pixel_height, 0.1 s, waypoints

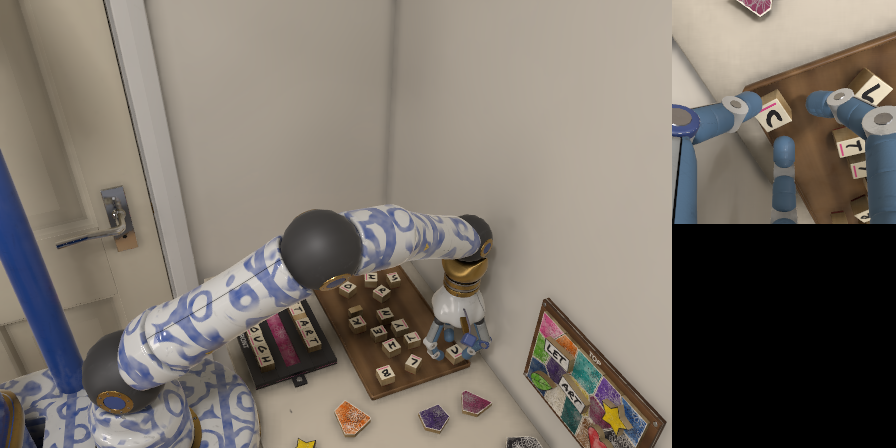R 200 887 769, 0 100 -1, -88 0 48, 38, tips 0 -27 146, 23 14 147, -23 13 147. Camera 934, -1 62 79, 100 1 0

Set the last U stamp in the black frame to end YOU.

R451346047500500500499t500500500i500500500m500500500
